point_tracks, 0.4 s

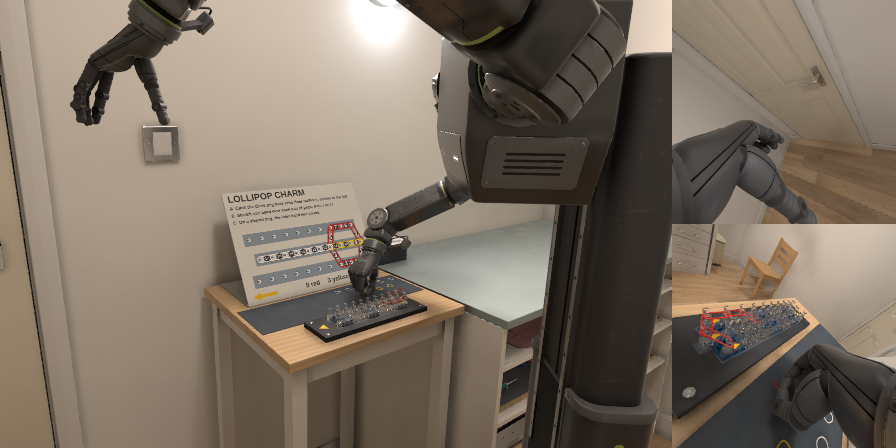R 81 189 1195, 4 98 18, -66 17 -74, 0, tips 14 35 91, 16 43 92, 5 37 54, -8 35 48, -18 35 44. L -281 -144 619, -1 97 23, 100 3 -7, 81, tips 13 10 103, 18 -89 104, 3 -89 105, -11 -90 102, -24 -88 86. Base. Camera 466, 1 -97 -23
0: (364.6, 250.8, 1.173)
1: (368.4, 294.4, 1.203)
2: (363.7, 296.6, 1.188)
3: (0.014, 0.035, 0.091)
4: (0.016, 0.043, 0.092)
5: (0.005, 0.037, 0.054)
6: (-0.008, 0.035, 0.048)
7: (-0.018, 0.035, 0.044)
10: (118.2, 20.9, 0.592)
11: (163.0, 116.7, 0.616)
12: (91.2, 115.9, 0.623)
13: (0.013, 0.010, 0.103)
14: (0.018, -0.089, 0.104)
15: (0.003, -0.089, 0.105)
16: (-0.011, -0.090, 0.102)
17: (-0.024, -0.088, 0.086)
base: (0.000, 0.000, 0.000)

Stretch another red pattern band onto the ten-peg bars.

0: (362.4, 251.5, 1.167)
1: (366.3, 295.4, 1.196)
2: (361.6, 297.6, 1.182)
3: (0.015, 0.041, 0.088)
4: (0.017, 0.038, 0.089)
6: (-0.009, 0.036, 0.048)
7: (-0.018, 0.034, 0.044)
10: (118.1, 21.0, 0.592)
11: (162.9, 116.8, 0.616)
12: (91.2, 116.1, 0.623)
